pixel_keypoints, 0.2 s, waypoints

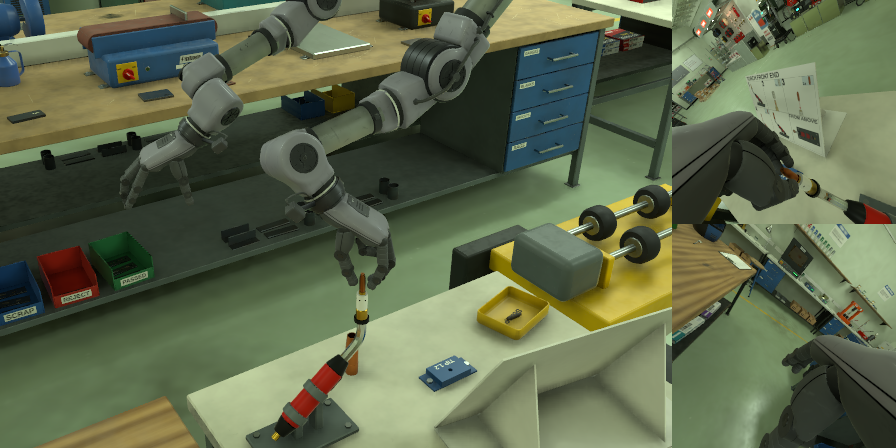R -343 -46 1451, -16 86 49, -93 3 -36, 96, tips 15 -12 123, 26 105 124, 5 106 125, -16 106 122, -40 102 103. L 42 86 1180, 0 87 49, -99 -6 10, 14, tips 15 -33 125, 22 -62 125, 5 -61 125, -11 -40 66, -27 -38 59. Camera 1685, 0 -87 -49

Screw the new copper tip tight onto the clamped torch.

R326379500 L527480499516579499534581499t500501500i500500500m500500500r500500499l500500500
